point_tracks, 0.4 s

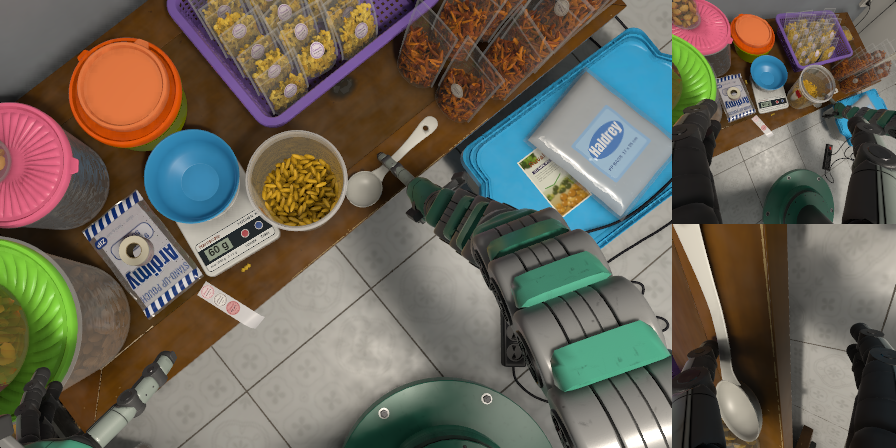R 134 -74 1151, -31 -29 91, 56 72 42, 126, tips 0 -75 146, 12 74 147, -12 74 147. L -246 160 608, 9 -57 82, 94 -23 -26, 126, tips 0 75 145, 12 -74 147, -12 -74 147. Camera 1117, 0 -10 -99
0: (429.7, 201.1, 1.042)
1: (382.8, 157.9, 1.120)
2: (420.3, 212.4, 1.181)
3: (0.000, -0.075, 0.146)
4: (0.012, 0.074, 0.147)
5: (-0.012, 0.074, 0.147)
10: (43.2, 481.1, 0.510)
11: (160.6, 363.6, 0.589)
12: (45.2, 385.6, 0.628)
13: (0.000, 0.075, 0.145)
14: (0.012, -0.074, 0.147)
15: (-0.012, -0.074, 0.147)

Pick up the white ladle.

0: (440.7, 214.7, 1.048)
1: (392.3, 168.5, 1.119)
2: (427.2, 221.1, 1.188)
10: (43.4, 480.9, 0.510)
11: (160.7, 363.4, 0.589)
12: (45.4, 385.5, 0.628)
